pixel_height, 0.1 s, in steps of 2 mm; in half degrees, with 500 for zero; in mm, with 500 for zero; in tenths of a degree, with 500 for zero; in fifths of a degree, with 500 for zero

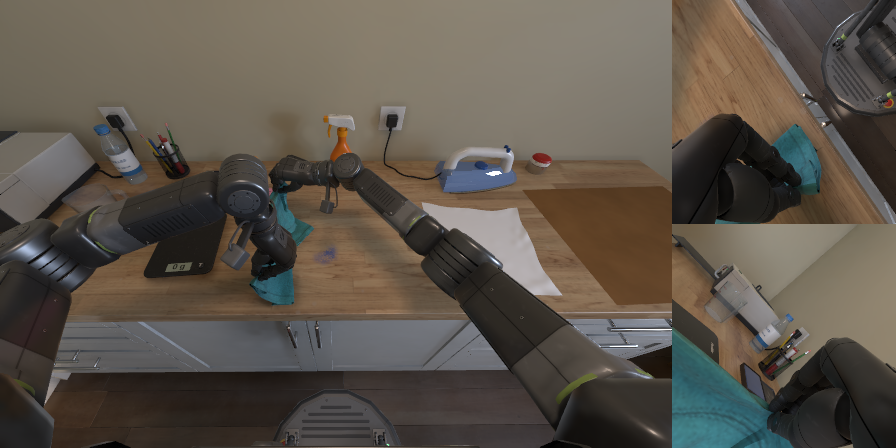R -159 447 533, -55 78 30, -80 -60 8, 0, tips 14 37 125, 18 51 126, 3 50 125, -12 47 122, -28 49 109. L -154 451 270, -56 83 0, -83 -56 -4, 0, tips 14 -38 126, 22 -51 126, 4 -51 125, -13 -47 121, -28 -49 109. Base. Head 0 48. Camera 1480, 0 74 67, 100 0 0

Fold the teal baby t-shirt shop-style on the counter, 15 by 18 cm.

R278191511501499502500t504525490i501485494m501494497r500500500l500501500 L265274510t504472489i498515494m500505497r500499500l500500500 B500500500 E499499
